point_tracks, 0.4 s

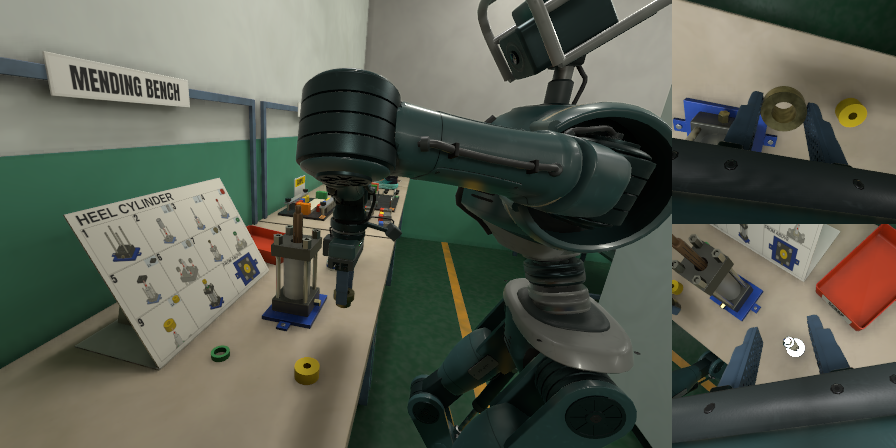R 15 -168 922, -58 81 -9, -52 -28 81, 46. L 17 136 646, -5 95 29, -25 27 -93, 41. Base. Camera 430, 5 -95 -30
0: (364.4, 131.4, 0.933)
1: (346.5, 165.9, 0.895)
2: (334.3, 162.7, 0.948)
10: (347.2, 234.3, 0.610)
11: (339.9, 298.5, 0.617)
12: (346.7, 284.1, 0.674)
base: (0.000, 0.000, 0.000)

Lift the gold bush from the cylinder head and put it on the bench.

0: (364.4, 131.4, 0.932)
1: (346.5, 165.8, 0.895)
2: (334.3, 162.6, 0.948)
10: (347.4, 270.5, 0.628)
11: (340.8, 331.1, 0.639)
12: (346.3, 317.0, 0.687)
